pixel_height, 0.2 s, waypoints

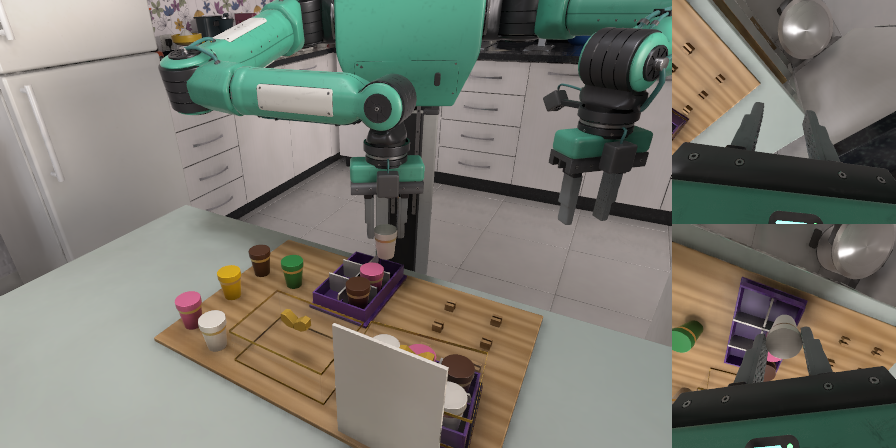R 68 356 640, 0 100 -1, 100 0 -3, 38. L 346 299 567, 0 100 -1, 99 0 16, 45. Base. Camera 469, -2 47 88, 100 4 0

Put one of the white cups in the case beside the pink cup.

R383241089500500500497 L583212170 B500500500
